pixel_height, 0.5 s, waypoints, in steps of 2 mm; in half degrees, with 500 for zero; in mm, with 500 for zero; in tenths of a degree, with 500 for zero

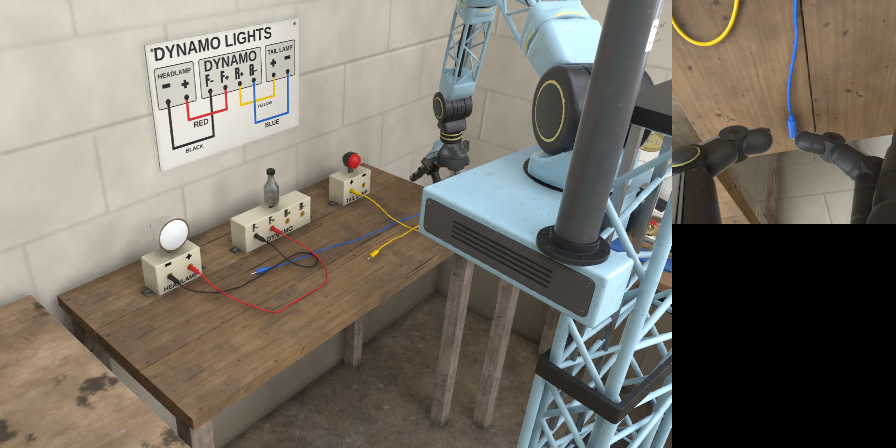R 348 795 1576, 9 99 8, -54 -2 84, 22, tips 0 -24 158, 30 123 159, 0 21 160, -30 122 159. Base. Camera 1692, 1 50 87, 100 -3 0

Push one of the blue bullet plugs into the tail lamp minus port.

R447194446500495499500t500500500i500503498m500500500r500503497 B500500500
